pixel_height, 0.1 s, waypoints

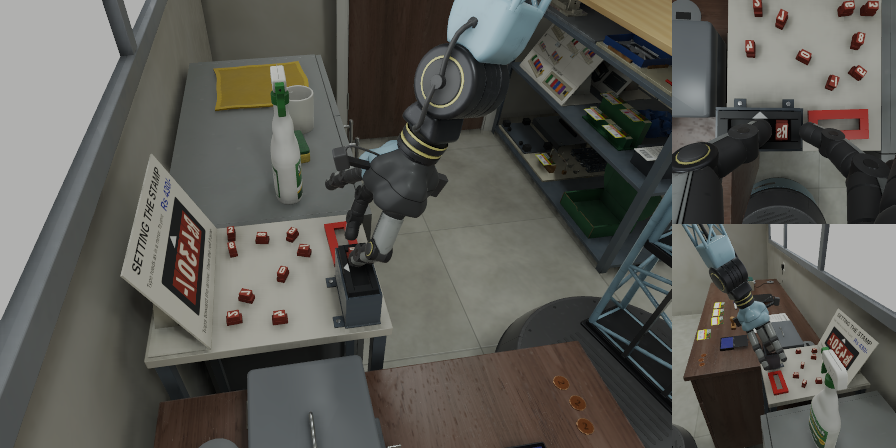R 29 494 495, -41 91 -1, -12 -4 99, 29, tips 0 -25 175, 30 118 162, 0 27 178, -30 120 161. Camera 598, 0 68 73, 100 1 0

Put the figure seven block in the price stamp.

R353237115500500500497t500500500i500505496m500497500r500504497
